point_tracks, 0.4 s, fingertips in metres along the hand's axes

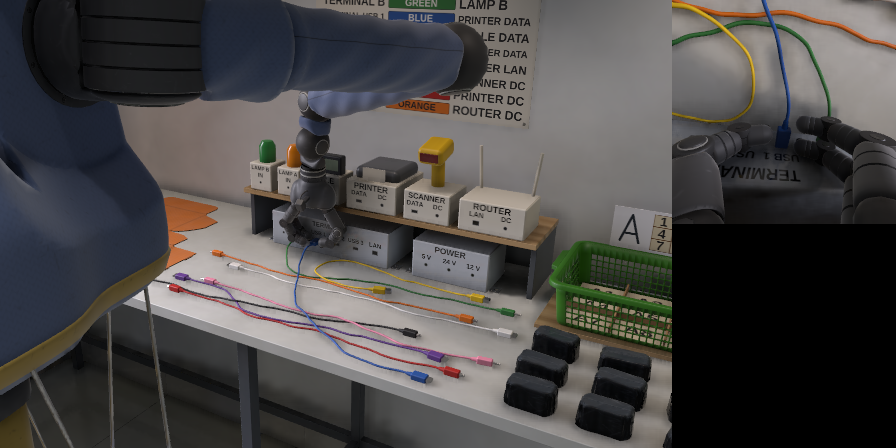R -54 48 1668, -1 88 48, -91 -21 37, 26, tips 0 -25 159, 15 23 160, -15 23 160. Base. Camera 662, 0 -94 -35
0: (312.4, 198.6, 1.610)
1: (321.3, 244.8, 1.660)
2: (304.5, 240.7, 1.676)
3 thumb: (0.000, -0.025, 0.159)
4 index: (0.015, 0.023, 0.160)
5 middle: (-0.015, 0.023, 0.160)
base: (0.000, 0.000, 0.000)

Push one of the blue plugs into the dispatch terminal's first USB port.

0: (310.5, 194.4, 1.600)
1: (319.8, 241.0, 1.649)
2: (302.5, 236.8, 1.666)
3 thumb: (0.000, -0.024, 0.159)
5 middle: (-0.015, 0.026, 0.160)
